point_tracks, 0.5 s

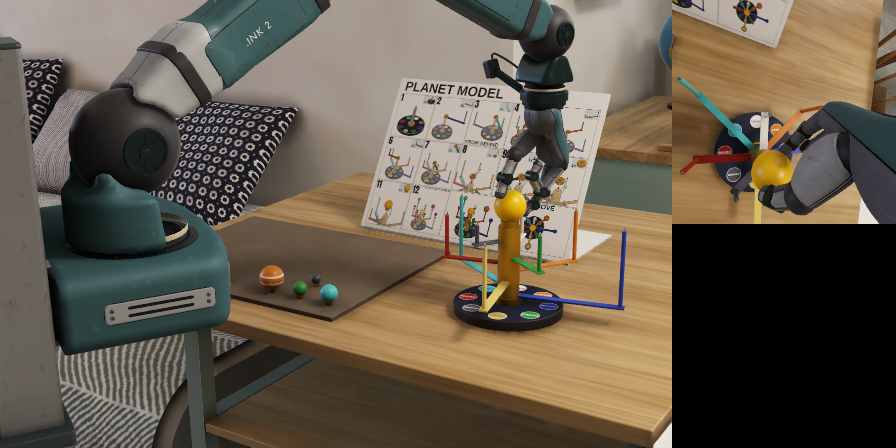R 256 -36 1430, -52 85 -1, 74 46 49, 24, tips 14 20 124, 15 73 125, 7 45 63. Base. Camera 1372, -3 -96 -29
0: (557.7, 126.3, 1.431)
1: (504.0, 190.7, 1.419)
2: (524.3, 205.3, 1.441)
3: (0.014, 0.020, 0.124)
4: (0.015, 0.073, 0.125)
5: (0.007, 0.045, 0.063)
base: (0.000, 0.000, 0.000)

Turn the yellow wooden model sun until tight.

0: (557.3, 126.6, 1.432)
1: (500.3, 188.5, 1.416)
2: (526.6, 207.6, 1.444)
3: (0.015, 0.011, 0.124)
4: (0.015, 0.083, 0.125)
5: (0.007, 0.043, 0.071)
